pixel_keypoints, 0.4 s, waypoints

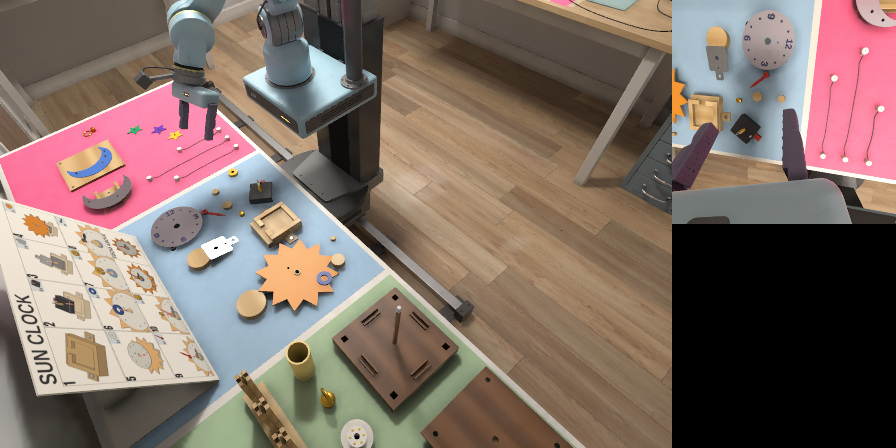R -331 -220 881, -21 89 41, -81 -39 44, 72. Base. Camera 1525, -6 -62 -79

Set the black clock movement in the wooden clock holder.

R435334534420419491401395509
